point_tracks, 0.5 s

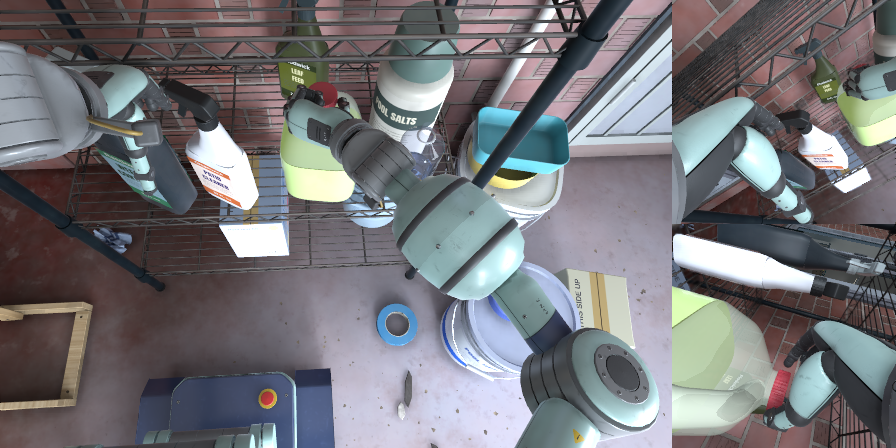R -29 -202 666, 8 -68 73, -99 -11 0, 40, tips 15 9 124, 15 84 125, 6 44 74, -10 40 66. L -217 -98 484, -4 39 92, 6 92 -38, 96, tips 15 12 123, 21 -106 124, 4 -106 125, -13 -107 122. Camera 793, 4 -39 -92
0: (308.1, 139.1, 0.579)
1: (335.4, 102.3, 0.666)
2: (299.0, 98.5, 0.666)
3: (0.015, 0.009, 0.124)
4: (0.015, 0.084, 0.125)
5: (0.006, 0.044, 0.074)
6: (-0.010, 0.040, 0.066)
10: (104.2, 66.2, 0.373)
11: (147.4, 183.6, 0.462)
12: (158.5, 101.7, 0.506)
13: (0.015, 0.012, 0.123)
14: (0.021, -0.106, 0.124)
15: (0.004, -0.106, 0.125)
16: (-0.013, -0.107, 0.122)

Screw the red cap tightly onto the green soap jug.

0: (321.9, 139.1, 0.579)
1: (338.7, 100.1, 0.668)
2: (302.2, 100.1, 0.665)
3: (0.014, 0.009, 0.124)
5: (0.006, 0.044, 0.073)
6: (-0.010, 0.040, 0.065)
10: (104.0, 66.2, 0.373)
11: (147.3, 183.7, 0.462)
12: (158.4, 101.7, 0.506)
